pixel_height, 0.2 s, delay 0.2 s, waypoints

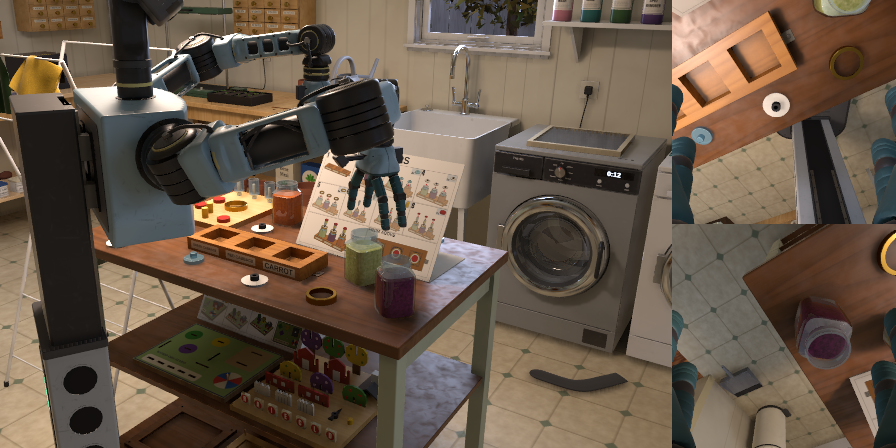R 79 413 1218, 0 100 0, -46 0 89, 112, tips 19 -66 131, 19 66 131, -19 66 131, -19 -66 131. L -43 335 1522, 0 100 0, 46 0 -89, 112, tips 19 66 131, 19 -66 131, -19 -66 131, -19 66 131. Base. Camera 678, 0 34 94, 100 -1 0

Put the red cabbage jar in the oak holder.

R375211266500500500500 L316137343500500500500 B517504390
